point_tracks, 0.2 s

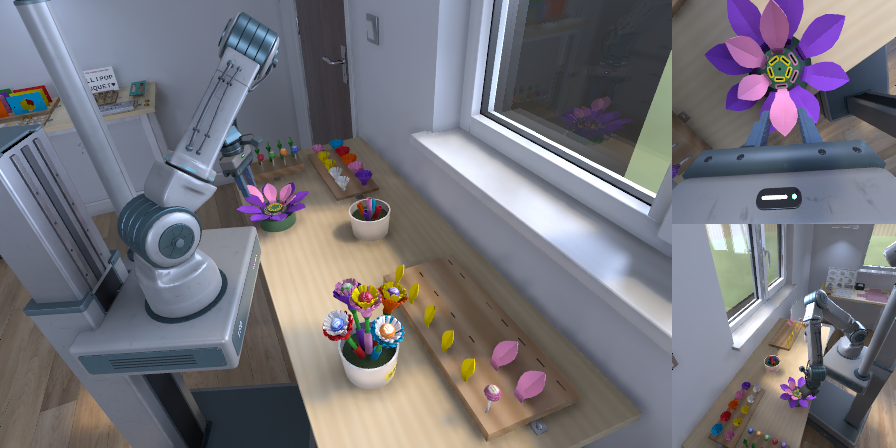R -258 -104 1225, 25 81 54, -21 59 -78, 39. Base. Camera 704, -9 -80 -59
0: (232.7, 151.4, 1.160)
1: (251.8, 182.7, 1.247)
2: (244.3, 193.0, 1.202)
base: (0.000, 0.000, 0.000)

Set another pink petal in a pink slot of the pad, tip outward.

0: (233.3, 155.4, 1.168)
1: (251.9, 186.1, 1.257)
2: (244.8, 196.5, 1.211)
